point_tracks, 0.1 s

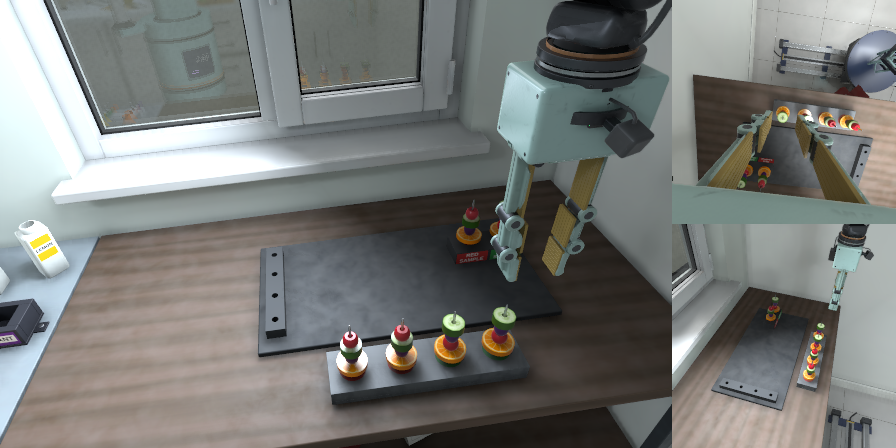R 253 41 565, 7 79 61, -99 12 -4, 48. Base. Camera 659, -7 -79 -61
0: (553.9, 175.3, 0.492)
1: (557.9, 252.0, 0.567)
2: (506.2, 258.7, 0.564)
base: (0.000, 0.000, 0.000)

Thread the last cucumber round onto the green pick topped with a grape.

done
